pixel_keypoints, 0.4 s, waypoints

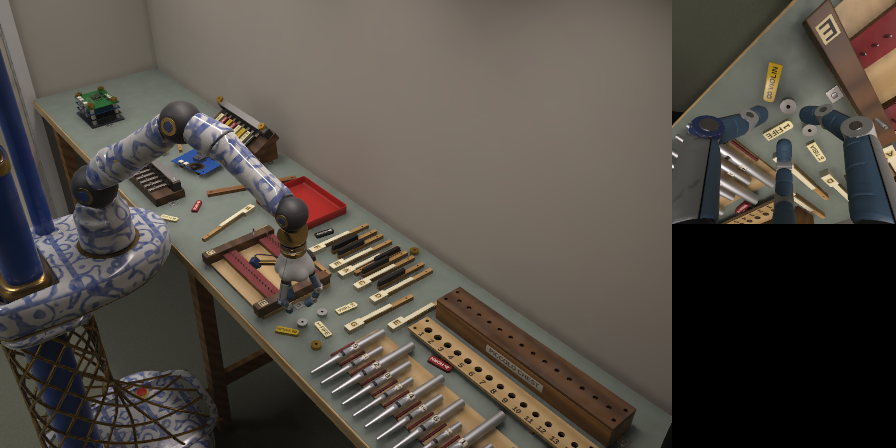R -94 183 1615, 1 82 58, 53 -49 69, 38, tips 0 -27 147, 23 13 147, -23 13 147. Base. Camera 1153, -2 -82 -57

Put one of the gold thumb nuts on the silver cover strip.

R476588474470660472484635476t500500500i500500500m500500500 B500500500
